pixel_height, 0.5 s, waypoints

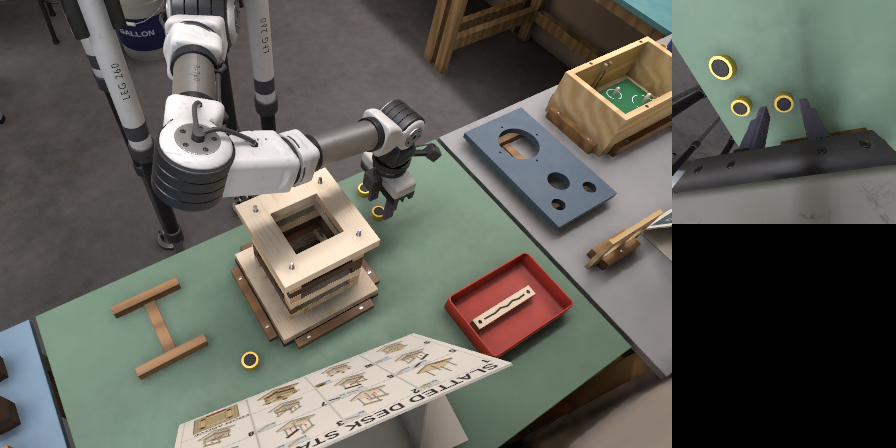R 140 800 592, 0 100 1, 52 1 -85, 42. Base. Camera 841, 5 83 56, 100 -6 0

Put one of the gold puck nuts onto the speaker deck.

R378211015500500500500 B500500500
